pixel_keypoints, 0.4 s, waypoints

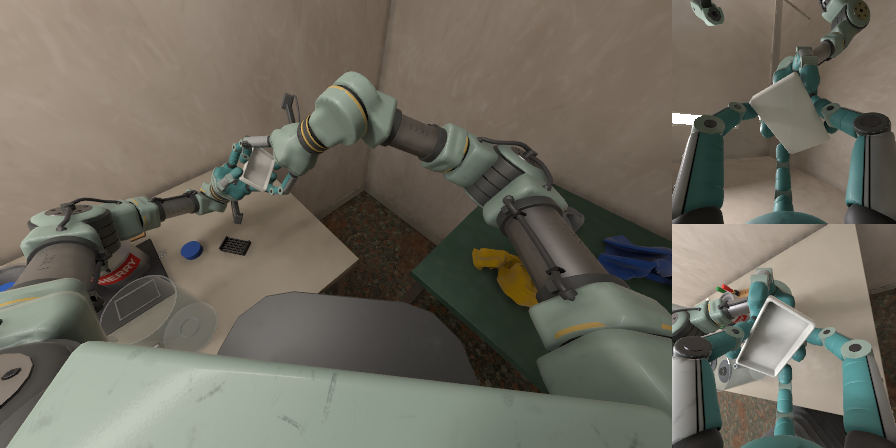R -150 -115 484, -71 21 67, 69 38 61, 63, tips 0 -48 147, 29 20 148, -29 19 148. L -178 -124 476, 71 -21 -67, 69 39 61, 68, tips 0 46 147, 33 -22 148, -35 -22 148. Base. Camera 1446, 0 -59 -81

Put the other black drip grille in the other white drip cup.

R463383501416407511444432492t500512498i498495499m503495499 L394439500435429504394392496t500504500i504498500m496497500 B500500500
